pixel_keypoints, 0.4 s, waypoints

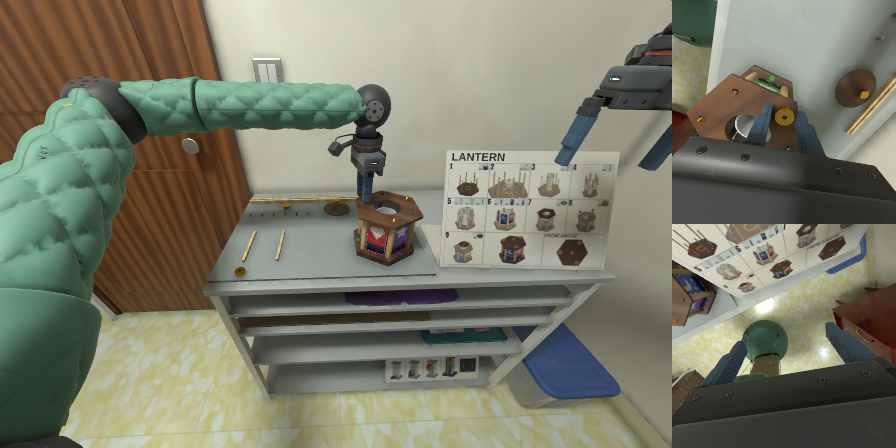R 431 -103 356, 0 81 58, 99 9 -14, 110. L 74 -80 603, 0 81 58, -23 -57 79, 34. Base. Camera 447, 0 -81 -59

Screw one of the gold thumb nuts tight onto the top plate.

R834264499 L530387498517451480535457519 B500500500
